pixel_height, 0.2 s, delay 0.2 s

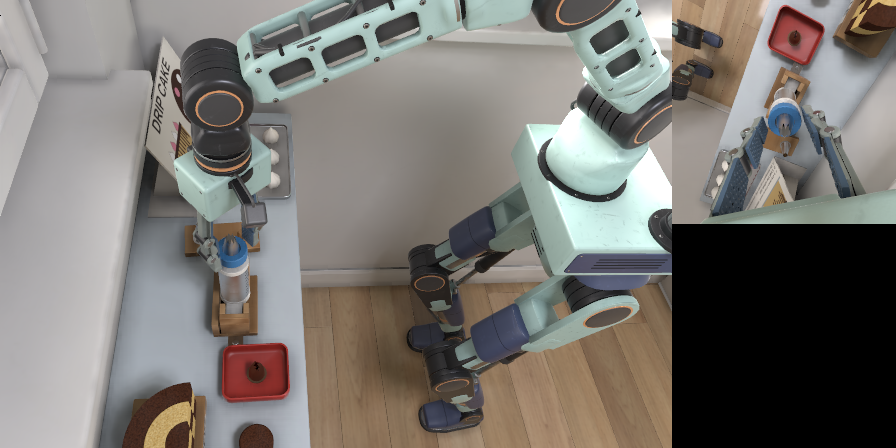R -77 632 419, 0 100 1, -70 1 -71, 52. Camera 816, 9 80 59, 99 -11 0

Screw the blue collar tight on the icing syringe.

R231244184499399499500
